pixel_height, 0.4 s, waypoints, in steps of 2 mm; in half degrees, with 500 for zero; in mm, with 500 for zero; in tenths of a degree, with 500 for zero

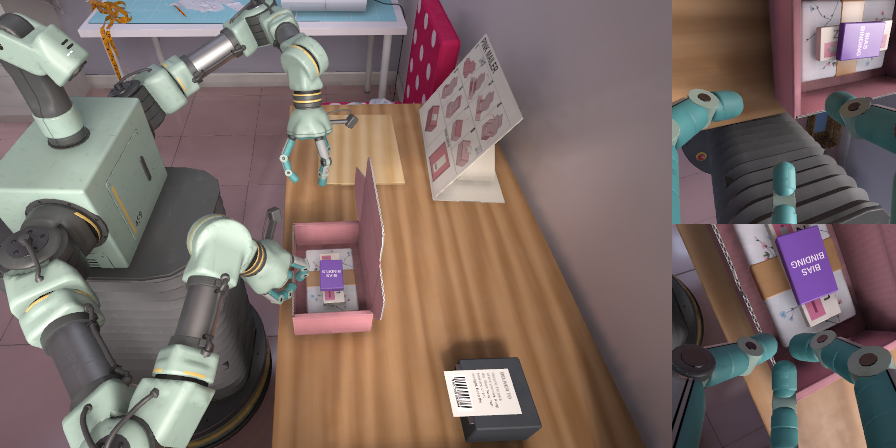R -77 674 458, 36 87 34, 69 0 -72, 11, tips 0 -14 146, 11 6 146, -12 7 146. L -44 626 702, 6 92 -39, 52 -37 -77, 63, tips 0 40 147, 34 -20 147, -34 -20 147. Base. Camera 1586, 1 75 66, 100 -1 0

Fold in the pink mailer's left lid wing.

R312263454488452466501t500499500i501501500m499501500 L328162482478438529499t500500500i500500500m500500500 B500500500
